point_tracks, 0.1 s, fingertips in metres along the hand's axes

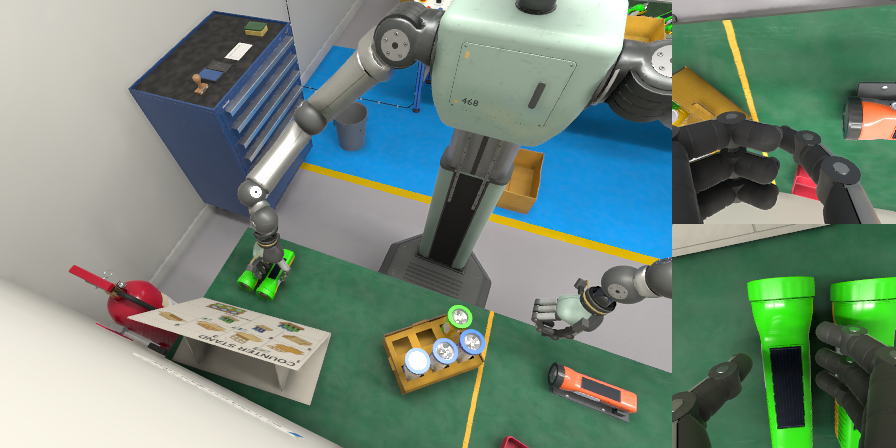R -203 159 1123, -3 73 69, -92 -29 27, 52, tips 0 -36 145, 23 34 147, 0 34 147, -23 34 146. L 529 269 881, -22 63 74, 83 52 -19, 0, tips 0 1 145, 23 -11 109, 0 -11 108, -23 -10 108. Base. Camera 1872, -8 -54 -84
0: (267.6, 247.1, 1.040)
1: (281.3, 276.3, 1.113)
2: (261.7, 269.0, 1.132)
3 thumb: (0.000, -0.036, 0.145)
4 index: (0.023, 0.034, 0.147)
5 middle: (0.000, 0.034, 0.147)
6 ring: (-0.023, 0.034, 0.146)
10: (581.9, 308.9, 0.792)
11: (550.0, 332.9, 0.879)
12: (542.5, 328.2, 0.883)
13 thumb: (0.000, 0.001, 0.145)
14 index: (0.023, -0.011, 0.109)
15 middle: (0.000, -0.011, 0.108)
16 ring: (-0.023, -0.010, 0.108)
base: (0.000, 0.000, 0.000)

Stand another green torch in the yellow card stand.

0: (268.2, 250.7, 1.051)
1: (281.8, 278.2, 1.128)
2: (263.6, 271.3, 1.146)
3 thumb: (0.000, -0.033, 0.145)
4 index: (0.023, 0.031, 0.147)
5 middle: (0.000, 0.030, 0.147)
6 ring: (-0.023, 0.031, 0.146)
10: (582.0, 308.9, 0.792)
11: (550.1, 332.8, 0.879)
12: (542.4, 328.1, 0.883)
13 thumb: (0.000, 0.000, 0.146)
14 index: (0.023, -0.011, 0.108)
16 ring: (-0.023, -0.011, 0.108)
